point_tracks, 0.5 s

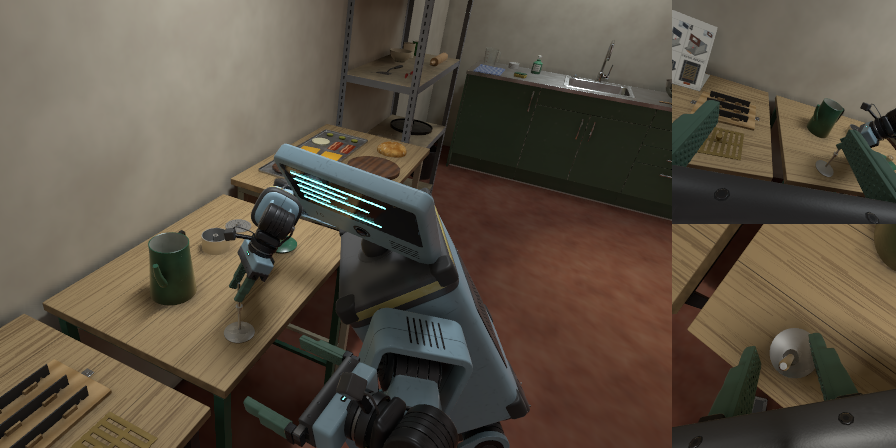R -246 165 1183, -51 82 26, -40 -49 78, 44. L -74 207 658, -83 -25 50, 55 -51 66, 110. Base. Camera 1699, 9 -86 -50
0: (258.6, 250.5, 1.151)
1: (239.2, 297.3, 1.158)
2: (233.1, 281.8, 1.207)
10: (355.5, 411.2, 0.598)
11: (309.1, 341.1, 0.701)
12: (250.2, 408.8, 0.615)
base: (0.000, 0.000, 0.000)

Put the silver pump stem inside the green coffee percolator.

0: (258.1, 252.0, 1.154)
1: (236.8, 293.8, 1.175)
2: (234.5, 287.9, 1.194)
10: (355.4, 411.6, 0.598)
11: (309.0, 341.5, 0.701)
12: (250.1, 409.3, 0.615)
